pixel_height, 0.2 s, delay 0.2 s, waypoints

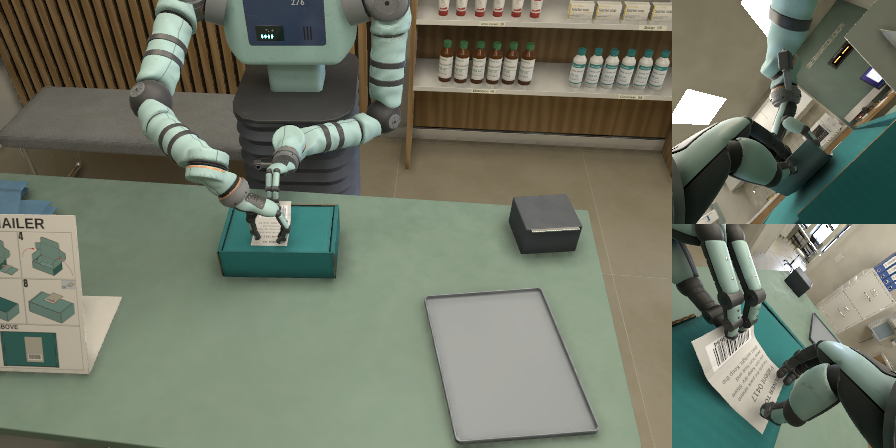R -174 874 950, 0 100 -5, 100 0 -10, 34, tips 12 16 105, 18 63 105, 3 63 105. L -170 861 1035, -6 55 -83, 5 83 55, 0, tips 13 -37 103, 17 -44 104, 4 -45 103. Base. Camera 967, -3 67 75, 100 4 0

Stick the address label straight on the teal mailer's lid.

R268239079500500500501t500500500i500500500m500500500 L273203106501501501501t503476488i499524484m500511493 B500500500
